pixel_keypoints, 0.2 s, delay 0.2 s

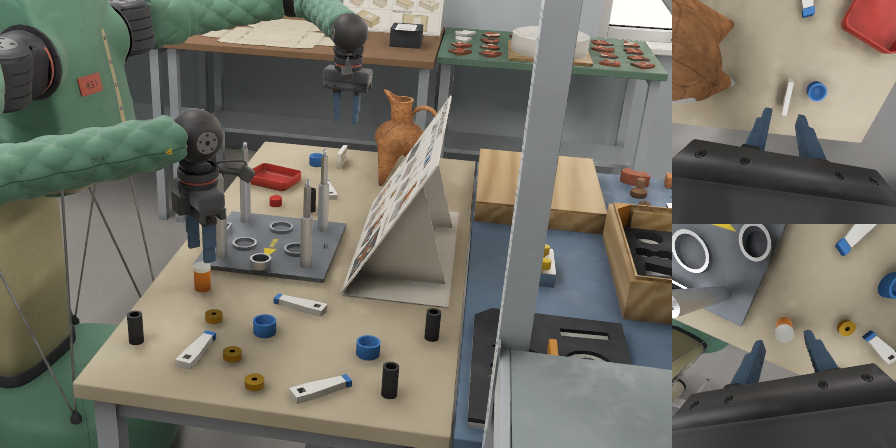R -237 42 1485, -3 91 42, 54 37 -76, 54. L 25 -260 2060, -3 90 42, -96 -15 24, 34. Camera 752, 3 -91 -42

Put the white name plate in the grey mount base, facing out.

R363441500 L508296512496365511517369512
